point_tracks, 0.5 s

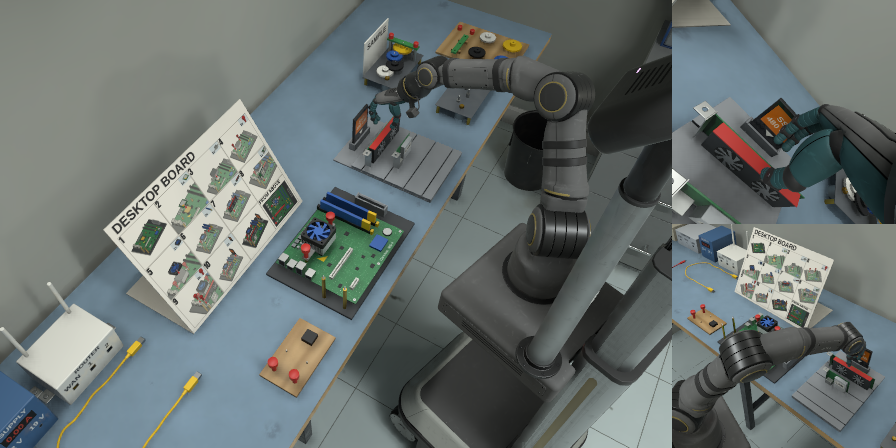R 123 -257 1527, 0 61 79, -86 -40 31, 31, tips 13 18 104, 20 61 105, 6 62 105. Base. Camera 1157, 0 -61 -79
0: (386.8, 83.3, 1.432)
1: (392.7, 124.5, 1.519)
2: (374.9, 117.4, 1.535)
3: (0.013, 0.018, 0.104)
4: (0.020, 0.061, 0.105)
5: (0.006, 0.062, 0.105)
base: (0.000, 0.000, 0.000)

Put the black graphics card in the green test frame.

0: (385.9, 96.5, 1.464)
1: (389.8, 135.6, 1.553)
2: (375.6, 129.7, 1.566)
3: (0.012, 0.022, 0.104)
4: (0.020, 0.056, 0.105)
5: (0.006, 0.057, 0.105)
